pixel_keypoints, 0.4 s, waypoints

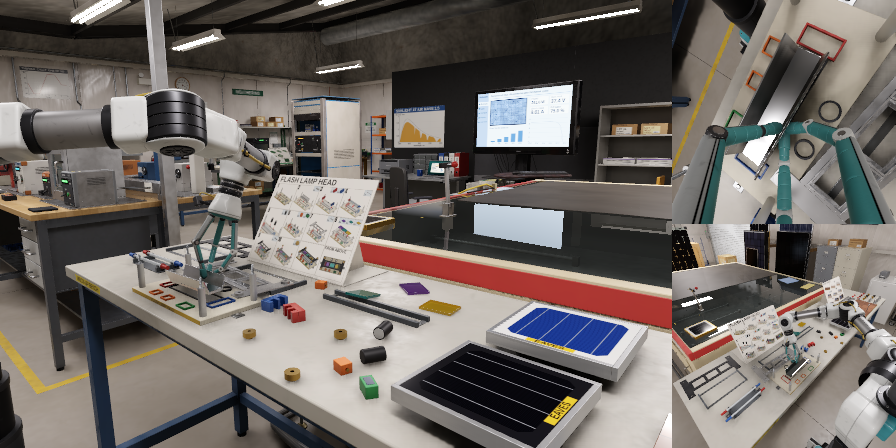R -314 125 1130, -25 97 -6, 66 21 72, 0, tips 0 -8 198, 5 2 199, -3 3 199. Base. Camera 374, -2 -98 -18

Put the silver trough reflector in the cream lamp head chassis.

R387514501366581497379585507t500515495i481489491m519488490 B500500500
